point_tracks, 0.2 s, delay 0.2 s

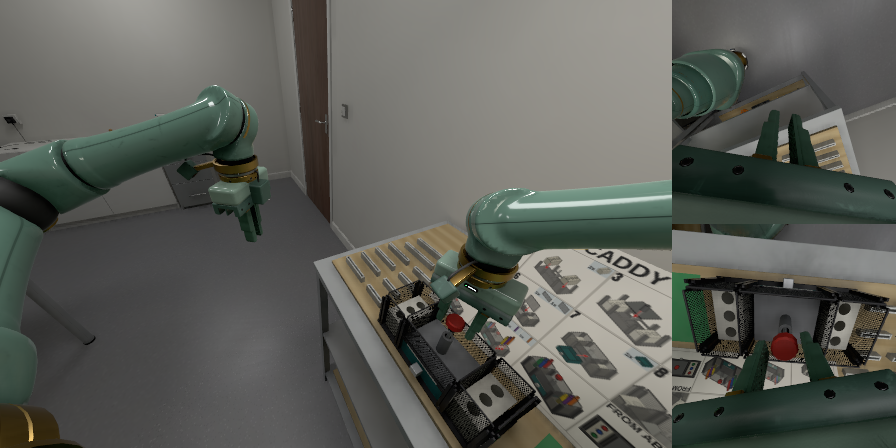R 211 171 392, 0 84 55, -68 -40 61, 39. L -167 17 454, 0 83 56, 22 -54 81, 13. Base. Camera 522, 0 -83 -56
0: (479.6, 271.7, 0.326)
1: (473.2, 332.7, 0.374)
2: (439.2, 310.1, 0.410)
10: (238.9, 175.5, 0.387)
11: (256.9, 227.0, 0.468)
12: (248.6, 236.4, 0.441)
base: (0.000, 0.000, 0.000)

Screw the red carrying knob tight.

0: (479.2, 272.1, 0.326)
1: (473.4, 332.5, 0.374)
2: (438.8, 310.7, 0.409)
10: (239.1, 175.4, 0.388)
11: (257.1, 227.0, 0.468)
12: (248.7, 236.3, 0.441)
